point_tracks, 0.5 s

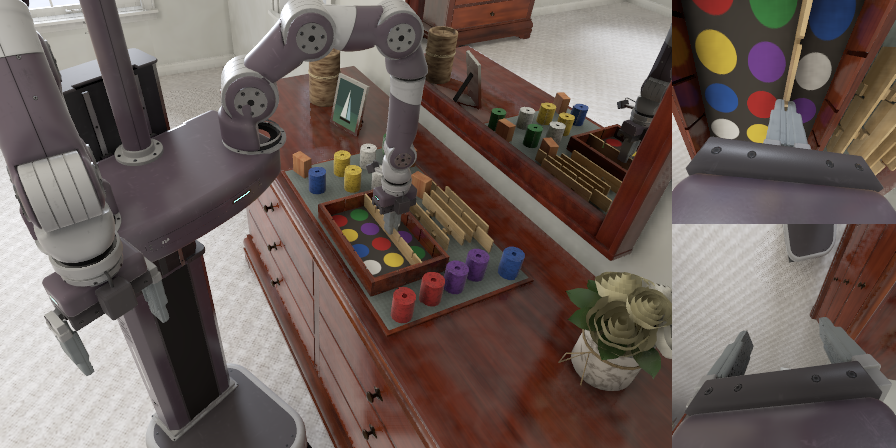R -265 137 622, -2 76 65, 65 -49 58, 94. L 138 8 1257, -1 76 65, 91 -26 32, 3. Base. Camera 877, 2 -76 -65
0: (92.6, 266.0, 0.544)
1: (77.6, 363.5, 0.589)
2: (160.5, 306.8, 0.655)
10: (394.5, 187.8, 1.179)
11: (394.1, 225.0, 1.261)
12: (386.1, 227.4, 1.254)
base: (0.000, 0.000, 0.000)

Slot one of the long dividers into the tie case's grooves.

0: (91.9, 266.3, 0.544)
1: (77.1, 363.8, 0.589)
2: (160.0, 307.0, 0.655)
10: (394.3, 188.5, 1.180)
11: (396.4, 224.8, 1.264)
12: (383.3, 228.8, 1.252)
